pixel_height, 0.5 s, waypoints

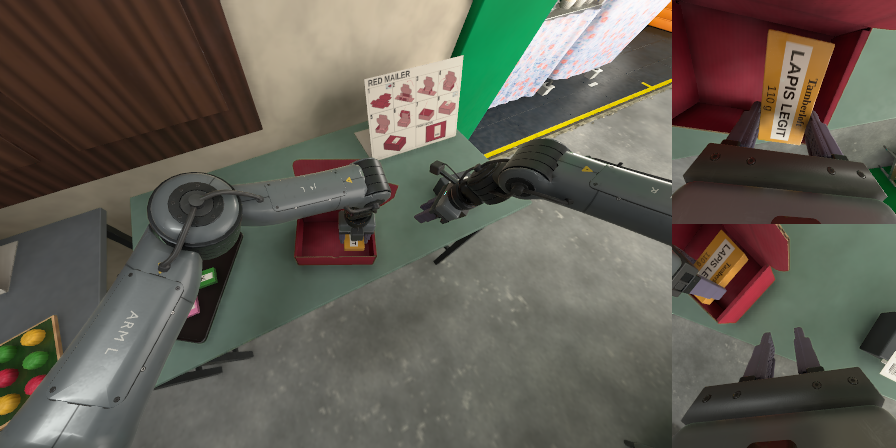R 248 557 331, -31 93 21, 56 0 83, 30. L 55 638 291, 0 100 -1, 100 0 1, 60. Base. Head 0 62. Camera 737, 0 88 47, 100 0 0

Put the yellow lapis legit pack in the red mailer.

R422212180500500500500 L354246025501500500510 B500500500
